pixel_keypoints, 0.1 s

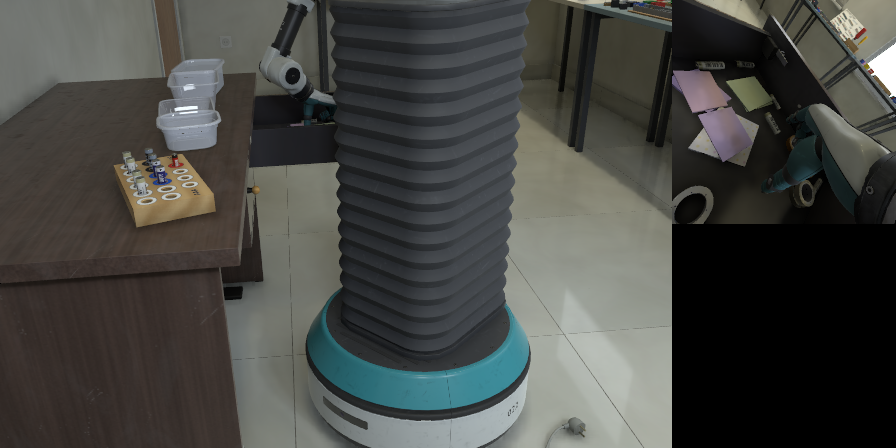R -36 -266 1799, 13 86 49, 75 -40 52, 71, tips 15 -12 123, 16 105 124, 6 43 74, -10 39 64, -21 38 58. Base. Camera 1141, -3 -91 -42

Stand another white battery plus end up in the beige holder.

R480291498476358500495346495t500516501i500489501m500500500r500501501l500501501 B500500500
